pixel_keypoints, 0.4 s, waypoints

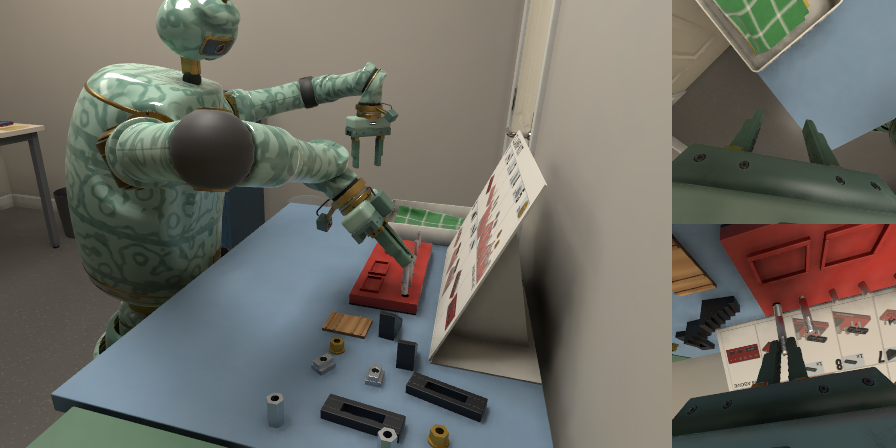R 117 56 796, 66 75 8, 28 -34 90, 11. L 83 -165 1241, -2 94 35, -91 13 -39, 55. Base. Camera 430, 2 -93 -36

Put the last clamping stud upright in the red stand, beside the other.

R521474503565556509567548497 L531339500517408500542405501 B500500501
